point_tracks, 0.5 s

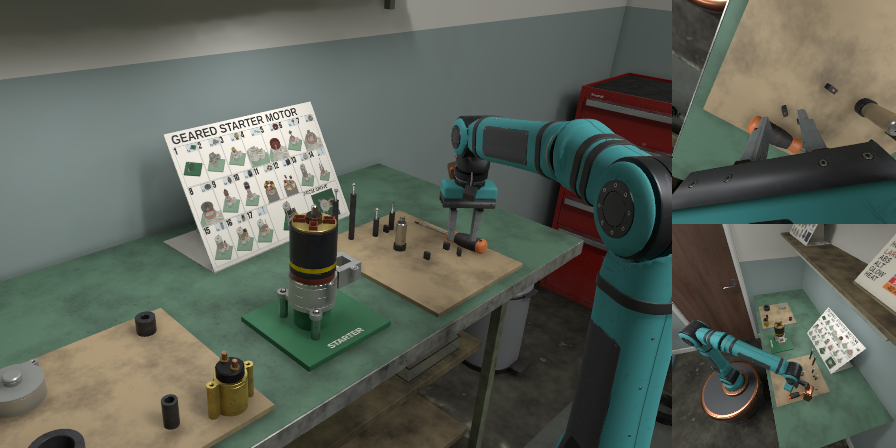R 277 23 1332, -4 90 44, -100 -2 -4, 38. Base. Camera 654, 4 -90 -44
0: (468.5, 182.6, 1.279)
1: (474.3, 233.8, 1.333)
2: (448.2, 233.2, 1.331)
base: (0.000, 0.000, 0.000)

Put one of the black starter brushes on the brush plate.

0: (466.2, 196.3, 1.292)
1: (468.1, 246.3, 1.345)
2: (450.1, 246.0, 1.343)
